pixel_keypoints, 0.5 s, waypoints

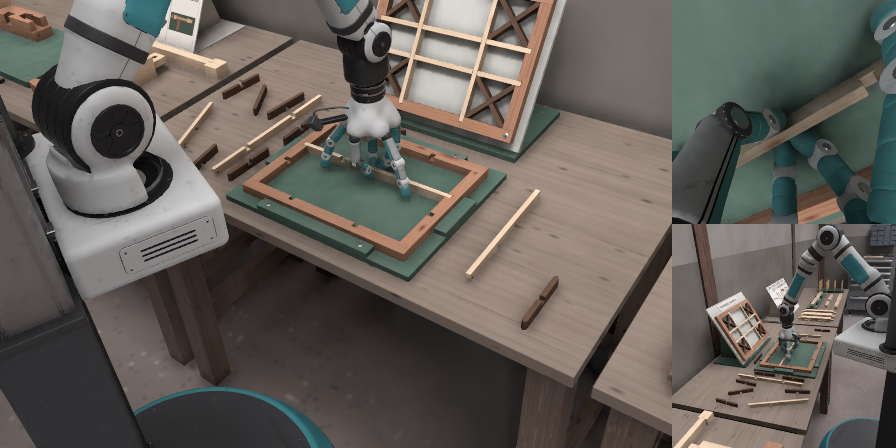R 68 -101 1288, 9 78 62, 62 -53 58, 8, tips 0 -11 147, 89 -29 145, 7 10 146, -6 10 147, -89 -29 145. Base. Camera 769, -8 -77 -63

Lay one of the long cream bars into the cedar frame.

R532331500530424498541410503t500495500i502499499m503504500r496504500l498499499 B500500500
